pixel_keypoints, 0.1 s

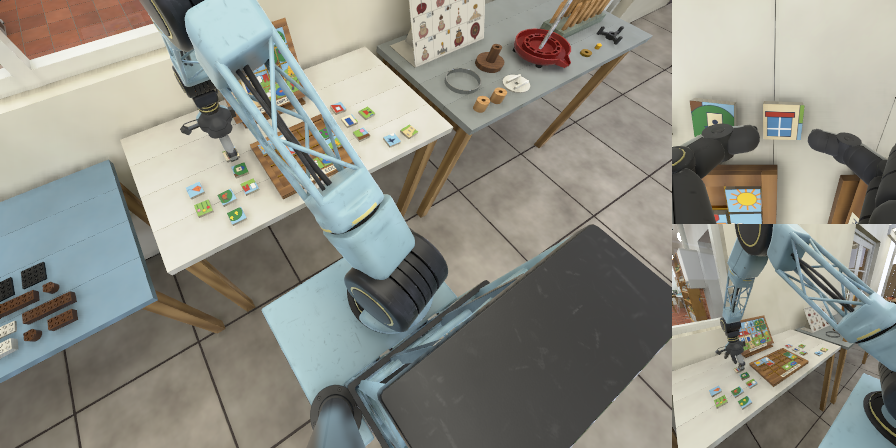R -374 -263 999, -3 43 90, -51 -78 36, 47, tips 0 -36 158, 30 123 158, 0 34 160, -30 125 157. Camera 803, 0 -46 -89

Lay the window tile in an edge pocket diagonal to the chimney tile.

R381352510398400507390377510t500500500i500502499m500500500r500500500
